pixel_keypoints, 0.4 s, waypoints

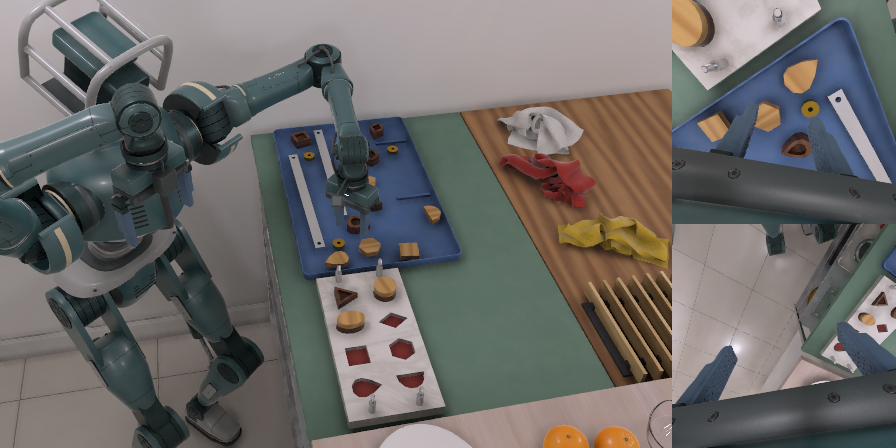R -286 -10 1181, -1 73 68, 61 -54 58, 110. L 36 3 1654, 1 75 66, -82 -37 43, 55. Base. Camera 1239, 0 -73 -68

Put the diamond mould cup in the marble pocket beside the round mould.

R312401500294521500353459500 L524381564509437557538447566 B500500500
